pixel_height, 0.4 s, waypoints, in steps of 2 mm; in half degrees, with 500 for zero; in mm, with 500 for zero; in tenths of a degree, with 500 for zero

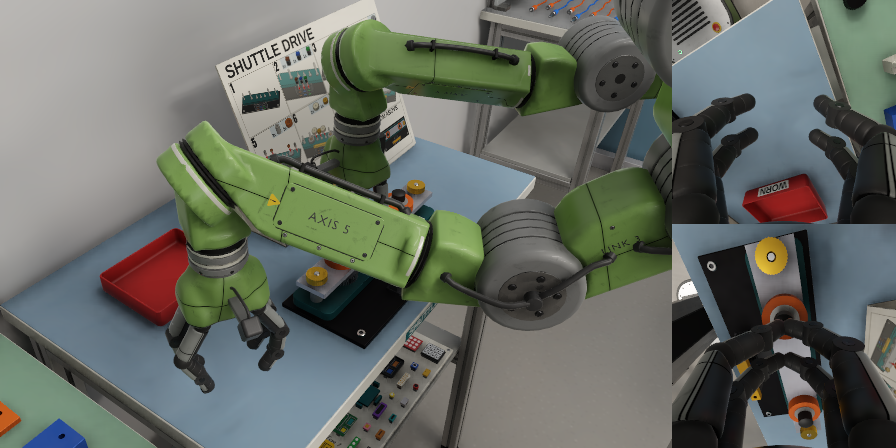R 31 549 733, -2 100 -2, -71 0 71, 0, tips 18 -4 146, 18 6 146, -18 6 146, -18 -6 146. L -110 565 501, 0 100 1, -89 0 -45, 52, tips 19 34 147, 18 -34 147, -18 -34 147, -18 34 147. Base. Camera 1530, 1 59 80, 100 -2 0

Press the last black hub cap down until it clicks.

R349226491501500498530t500482500i500517501m500517500r500483500 L228359482500500500501t500500500i500500500m500500500r500500500 B500500500
